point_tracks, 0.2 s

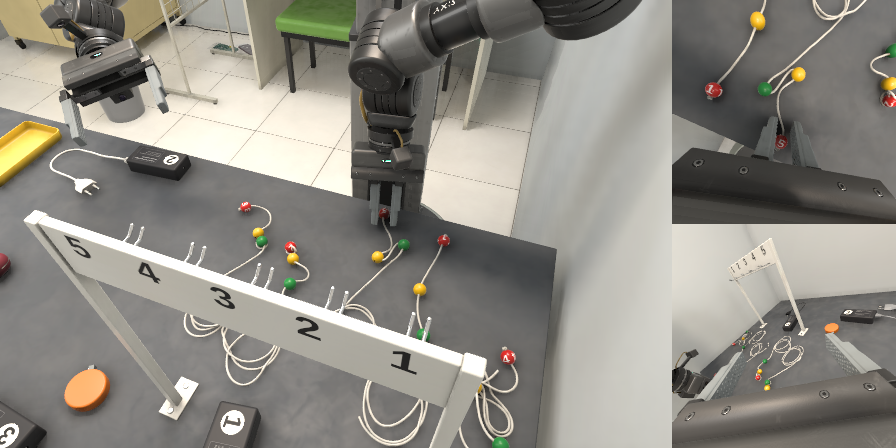R -301 -146 637, 40 82 -42, -91 40 -8, 110. L 80 -12 760, -1 88 47, -99 -8 12, 20. Camera 582, -4 -67 -74
0: (103.1, 60.6, 0.687)
1: (163.2, 100.3, 0.642)
2: (74.4, 136.1, 0.631)
10: (388.0, 146.3, 0.704)
11: (371.4, 214.8, 0.763)
12: (395.3, 216.6, 0.758)

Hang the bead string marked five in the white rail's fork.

0: (103.3, 60.5, 0.687)
1: (163.4, 100.2, 0.642)
2: (74.6, 136.0, 0.631)
10: (387.6, 149.1, 0.707)
11: (371.2, 217.1, 0.766)
12: (395.0, 218.7, 0.762)
